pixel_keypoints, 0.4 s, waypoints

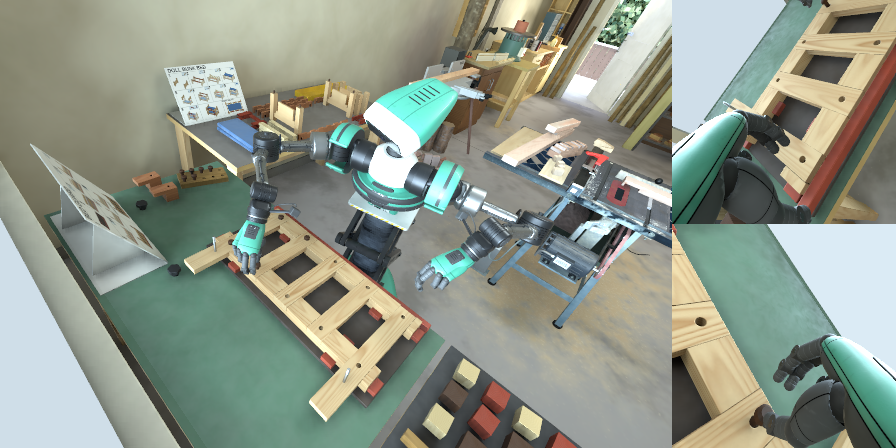R -245 122 968, -17 74 65, -20 62 -76, 32, tips 15 23 125, 24 70 125, 6 69 125, -10 41 62, -22 40 56. L 273 168 925, -17 75 64, 93 -10 36, 67, tips 15 -6 124, 24 -88 125, 6 -88 125, -10 -40 66, -22 -39 60. Base. Camera 849, 16 -74 -65

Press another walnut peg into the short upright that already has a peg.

R418525516420560510414574519t500502500i500500500m500500500r500500503l500500502 L610543500607582502580590498t500500500i500500500m500500500l500500500
